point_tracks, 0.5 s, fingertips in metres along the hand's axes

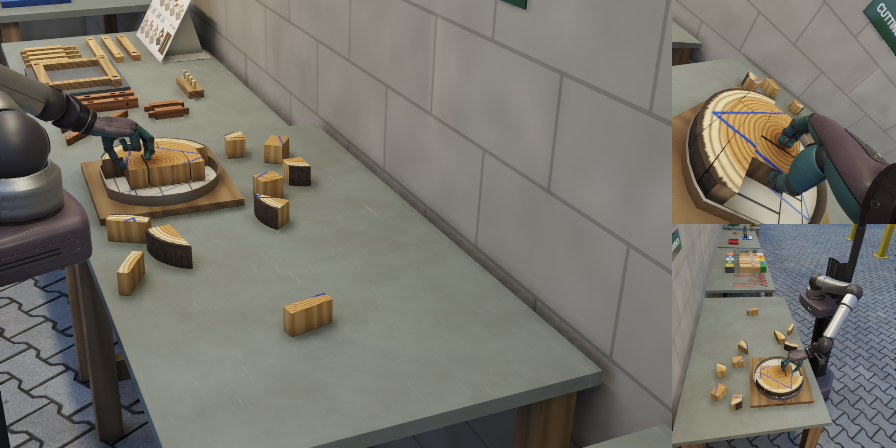R -464 -150 2168, 30 80 52, 89 -44 16, 46, tips 15 16 124, 24 76 125, 6 76 125, -10 41 58, -22 41 53. Base. Camera 892, 1 -90 -44
0: (111.5, 112.9, 2.106)
1: (120.4, 163.9, 2.162)
2: (146.6, 151.8, 2.173)
3 thumb: (0.015, 0.016, 0.124)
4 index: (0.024, 0.076, 0.125)
5 middle: (0.006, 0.076, 0.125)
6 ring: (-0.010, 0.041, 0.058)
7 little: (-0.022, 0.041, 0.053)
base: (0.000, 0.000, 0.000)

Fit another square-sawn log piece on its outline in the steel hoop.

0: (112.6, 112.5, 2.106)
1: (121.5, 163.4, 2.163)
2: (147.3, 151.7, 2.173)
5 middle: (0.006, 0.075, 0.125)
6 ring: (-0.010, 0.040, 0.065)
7 little: (-0.021, 0.039, 0.057)
